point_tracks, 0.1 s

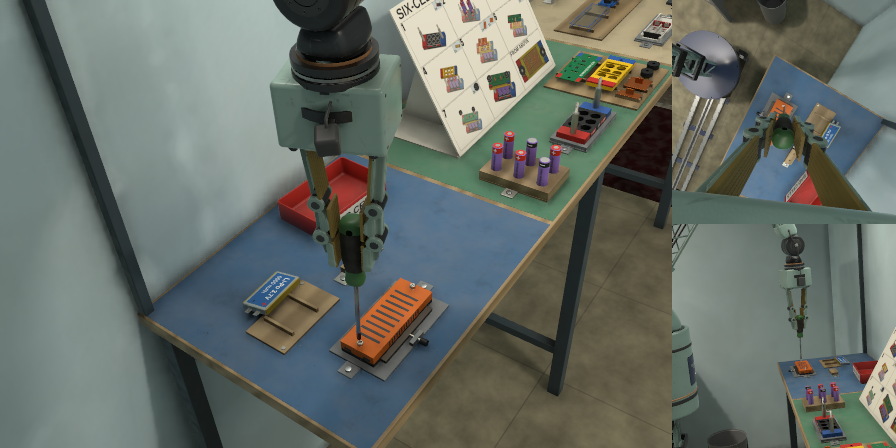R 20 28 865, 8 77 63, -95 -12 27, 30. Base. Camera 771, -8 -77 -63
0: (343.6, 165.0, 0.789)
1: (370.8, 248.3, 0.859)
2: (331.6, 242.9, 0.872)
base: (0.000, 0.000, 0.000)

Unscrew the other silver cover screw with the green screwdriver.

0: (343.8, 165.6, 0.787)
1: (358.5, 249.0, 0.858)
2: (345.3, 243.4, 0.868)
